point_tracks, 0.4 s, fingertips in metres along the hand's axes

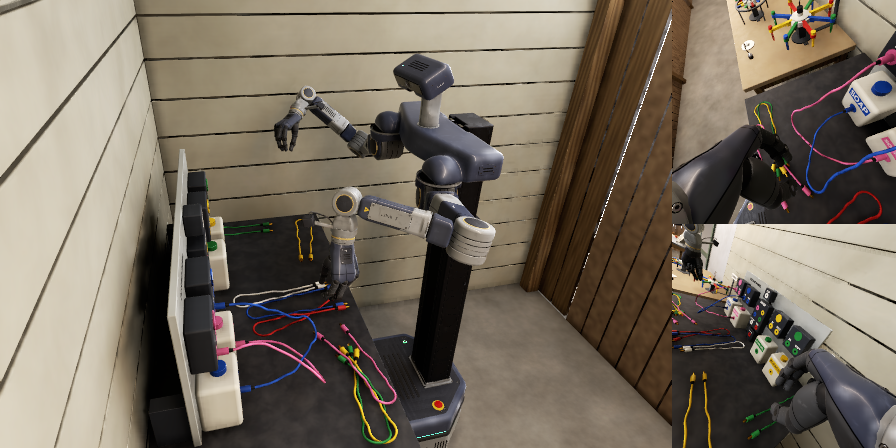R -189 -298 1843, -6 98 17, -58 10 -80, 24, tips 15 27 124, 24 66 125, 6 67 126, -10 40 66, -21 39 59. L -28 163 1215, -39 62 68, -33 -79 52, 24, tips 15 -27 124, 24 -66 125, 6 -66 125, -10 -40 66, -21 -39 59. Base. Camera 1014, 2 -86 -51
0: (288.0, 115.3, 1.823)
1: (290.4, 146.8, 1.861)
2: (282.9, 146.5, 1.826)
3 thumb: (0.015, 0.027, 0.124)
4 index: (0.024, 0.066, 0.125)
5 middle: (0.006, 0.067, 0.126)
6 ring: (-0.010, 0.040, 0.066)
7 little: (-0.021, 0.039, 0.059)
10: (342.7, 259.8, 1.133)
11: (321.3, 278.8, 1.227)
12: (326.7, 293.5, 1.204)
13 thumb: (0.015, -0.027, 0.124)
14 index: (0.024, -0.066, 0.125)
15 middle: (0.006, -0.066, 0.125)
16 ring: (-0.010, -0.040, 0.066)
17 little: (-0.021, -0.039, 0.059)
base: (0.000, 0.000, 0.000)

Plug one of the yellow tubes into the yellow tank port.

0: (287.8, 116.2, 1.818)
1: (290.3, 147.8, 1.857)
2: (282.5, 147.6, 1.823)
4 index: (0.024, 0.065, 0.125)
5 middle: (0.006, 0.066, 0.125)
10: (342.6, 260.7, 1.132)
11: (321.2, 279.6, 1.226)
12: (326.7, 294.3, 1.203)
13 thumb: (0.015, -0.028, 0.124)
